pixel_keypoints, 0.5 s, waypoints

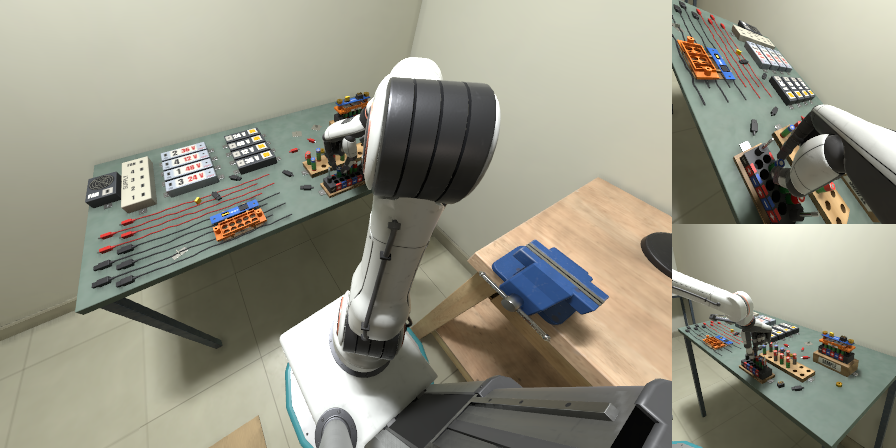R 9 -199 779, -3 58 81, -86 -43 27, 5, tips 21 46 176, 23 80 178, 9 64 89, -14 60 80, -31 59 72. Base. Camera 589, 0 -60 -80

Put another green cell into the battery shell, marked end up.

R503367501504414503500412499t500502499i501497499m500500500r500500500l501500500 B500500500
